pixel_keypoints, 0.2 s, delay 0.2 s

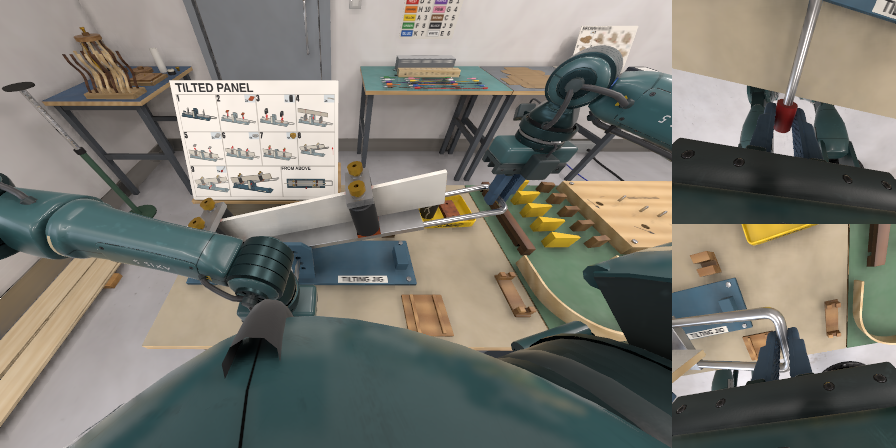R 321 -53 449, 0 66 75, 100 -1 1, 12. L -86 187 419, 0 65 76, 100 0 0, 21. Base. Head -15 49. Camera 549, 0 -66 -75

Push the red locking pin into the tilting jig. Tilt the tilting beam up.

R702372483654456488665456488 L441602514461641511446641512 B500500500
